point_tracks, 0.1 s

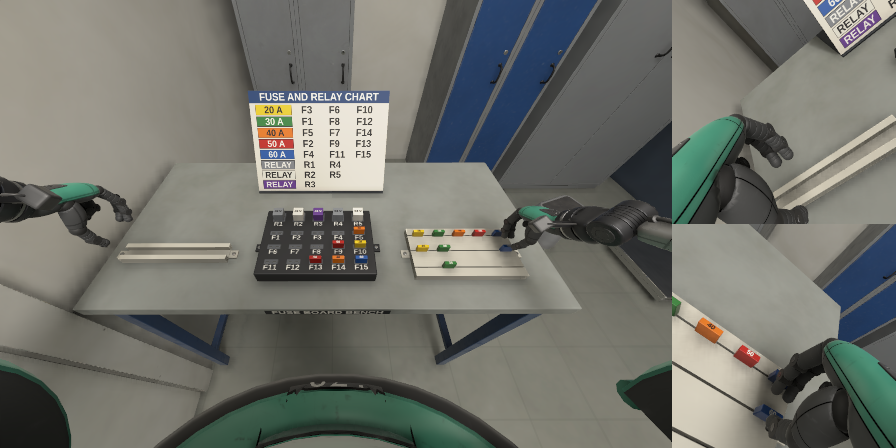R 446 40 598, 1 63 78, 1 -78 63, 19, tips 14 30 125, 23 64 125, 6 63 125, -10 40 66, -21 39 59. L -447 8 474, 0 64 77, -1 77 -64, 47, tips 15 -15 124, 24 -78 126, 7 -78 125, -10 -40 66, -22 -39 60. Base. Head 0 49. Camera 554, 0 -64 -77
0: (543.4, 206.3, 0.505)
1: (515.0, 245.2, 0.586)
2: (507.9, 232.6, 0.611)
3: (0.014, 0.030, 0.125)
4: (0.023, 0.064, 0.125)
5: (0.006, 0.063, 0.125)
6: (-0.010, 0.040, 0.066)
7: (-0.021, 0.039, 0.059)
10: (57.9, 180.8, 0.381)
11: (101.0, 241.0, 0.452)
12: (121.5, 214.6, 0.495)
13: (0.015, -0.015, 0.124)
14: (0.024, -0.078, 0.126)
15: (0.007, -0.078, 0.125)
16: (-0.010, -0.040, 0.066)
17: (-0.022, -0.039, 0.060)
base: (0.000, 0.000, 0.000)
head: (0.001, 0.852)

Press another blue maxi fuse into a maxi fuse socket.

0: (545.8, 207.6, 0.507)
1: (517.2, 246.2, 0.588)
2: (510.1, 233.7, 0.613)
5: (0.006, 0.064, 0.125)
7: (-0.022, 0.039, 0.058)
10: (57.8, 180.8, 0.381)
11: (100.9, 241.0, 0.452)
12: (121.5, 214.6, 0.495)
14: (0.024, -0.077, 0.126)
16: (-0.010, -0.040, 0.065)
17: (-0.021, -0.039, 0.059)
